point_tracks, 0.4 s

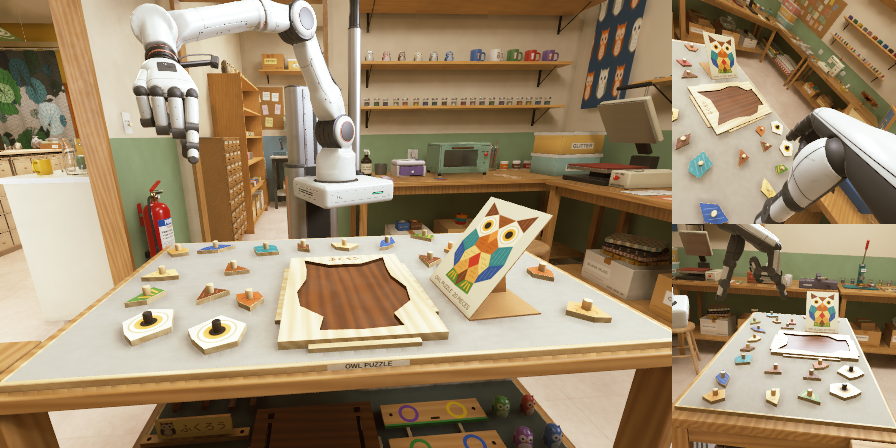R -309 -151 657, 1 96 28, 47 24 -85, 97, tips 21 -16 175, 22 143 178, 9 62 109, -14 57 95, -30 55 87. Base. Camera 1119, -1 -96 -27
0: (179.8, 90.2, 0.624)
1: (186.5, 150.5, 0.707)
2: (190.7, 152.8, 0.607)
3: (0.021, -0.016, 0.175)
4: (0.022, 0.143, 0.178)
5: (0.009, 0.062, 0.109)
6: (-0.014, 0.057, 0.095)
7: (-0.030, 0.055, 0.087)
base: (0.000, 0.000, 0.000)

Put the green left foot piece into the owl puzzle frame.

0: (174.1, 97.2, 0.612)
1: (185.1, 157.9, 0.688)
2: (181.3, 161.0, 0.602)
3: (0.022, 0.002, 0.177)
4: (0.021, 0.130, 0.178)
5: (0.008, 0.062, 0.106)
6: (-0.015, 0.057, 0.093)
7: (-0.030, 0.055, 0.085)
